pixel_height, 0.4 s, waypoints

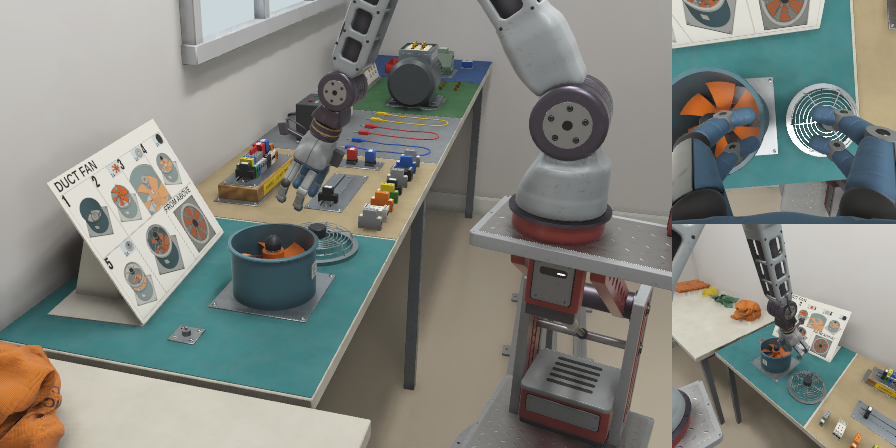R -77 554 1415, -36 92 15, 33 -2 94, 59, tips 19 -38 138, 18 37 137, -18 37 137, -18 -37 138. Base. Camera 713, 0 40 92, 100 0 0

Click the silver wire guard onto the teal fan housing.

R311189144514520527512t500494508i500506508m500507509r500494508
